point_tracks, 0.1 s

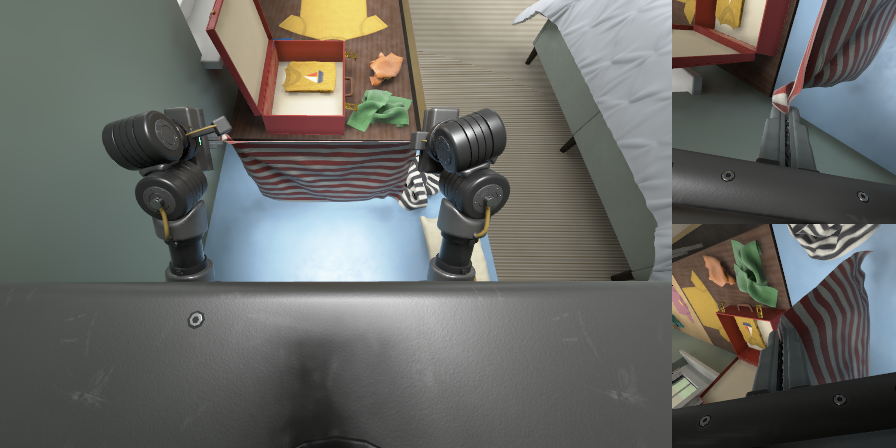R 181 -177 594, -4 -28 96, -3 96 28, 2. L -260 -180 596, 7 -29 95, 6 96 29, 2. Base. Head 0 66. Camera 1617, 0 -41 -91
0: (441.6, 140.8, 0.479)
1: (419.4, 135.7, 0.591)
2: (418.1, 146.3, 0.597)
10: (181.2, 140.2, 0.482)
11: (215.7, 145.0, 0.599)
12: (213.9, 134.6, 0.593)
base: (0.000, 0.000, 0.000)
head: (-0.002, 1.153)

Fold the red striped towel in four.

0: (439.8, 148.1, 0.490)
1: (417.8, 146.7, 0.605)
2: (416.9, 156.0, 0.609)
10: (184.5, 146.8, 0.492)
11: (217.9, 154.8, 0.611)
12: (216.7, 145.5, 0.607)
